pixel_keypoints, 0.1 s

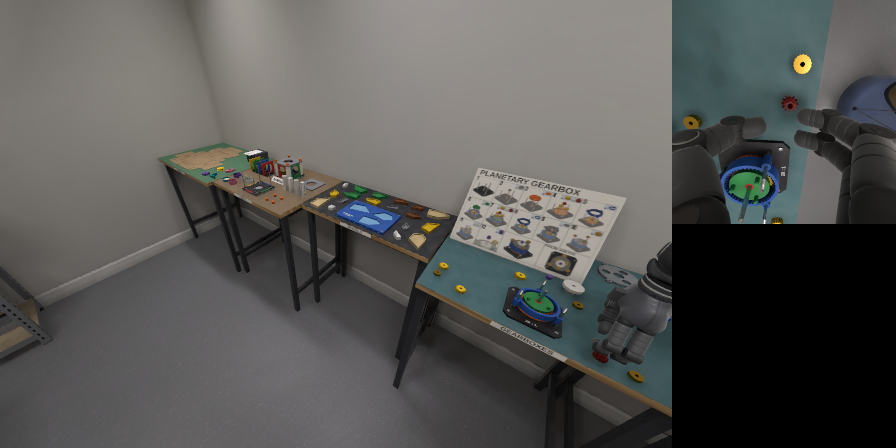R 650 284 583, 0 83 56, -63 43 -65, 34, tips 0 -32 159, 15 24 160, -15 24 160. Base. Camera 615, -1 -83 -56

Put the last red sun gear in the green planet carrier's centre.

R802633497766668493767690501t500505500i500498500m500498500 B500500500
